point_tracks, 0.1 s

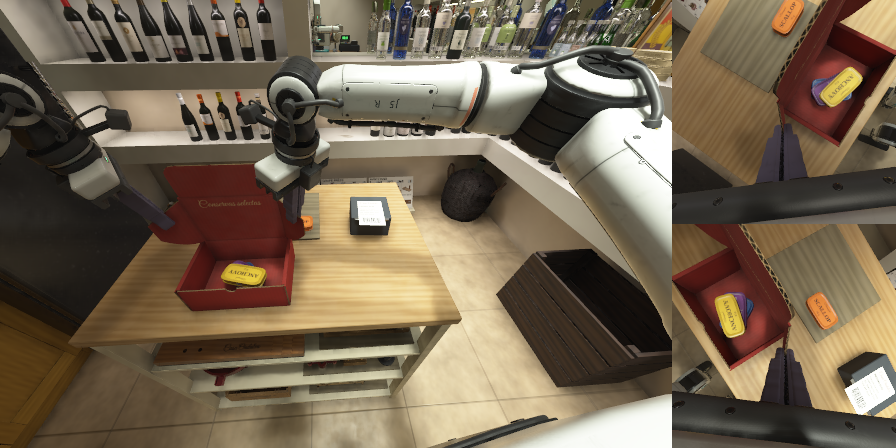R -93 -19 488, -17 56 81, 60 -59 54, 2. L -366 -5 479, 15 55 82, 69 54 -49, 2. Base. Head -14 42. Camera 503, 0 -74 -67
0: (293.8, 173.3, 0.391)
1: (288.8, 217.1, 0.482)
2: (295.9, 211.4, 0.493)
10: (109.1, 180.8, 0.380)
11: (165.5, 223.2, 0.473)
12: (162.3, 217.7, 0.484)
base: (0.000, 0.000, 0.000)
head: (-0.243, 0.733)

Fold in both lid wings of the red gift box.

0: (289.2, 176.3, 0.385)
1: (286.3, 218.4, 0.479)
2: (293.9, 213.7, 0.489)
10: (110.7, 183.3, 0.375)
11: (167.5, 224.1, 0.471)
12: (163.0, 219.8, 0.479)
